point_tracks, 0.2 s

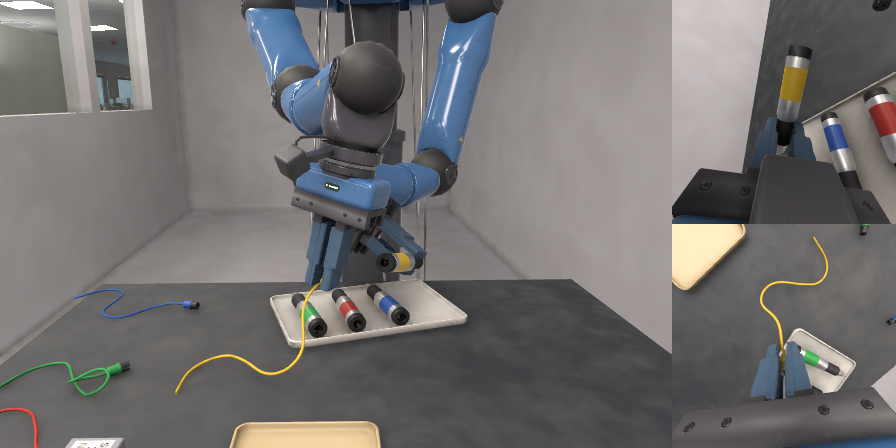R -14 60 579, -21 95 24, -85 -30 44, 10. L 100 48 689, 60 57 -56, -53 81 26, 19. Camera 1158, -1 -97 -24
0: (344.7, 173.6, 0.550)
1: (333.8, 279.2, 0.573)
2: (311.9, 270.2, 0.586)
10: (353.4, 209.2, 0.756)
11: (400.0, 268.8, 0.694)
12: (416.0, 246.3, 0.684)

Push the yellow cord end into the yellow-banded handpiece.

0: (392.6, 166.5, 0.561)
1: (365.9, 268.8, 0.577)
2: (351.5, 262.1, 0.586)
10: (348.9, 215.7, 0.765)
11: (400.4, 268.3, 0.702)
12: (408.1, 256.7, 0.697)
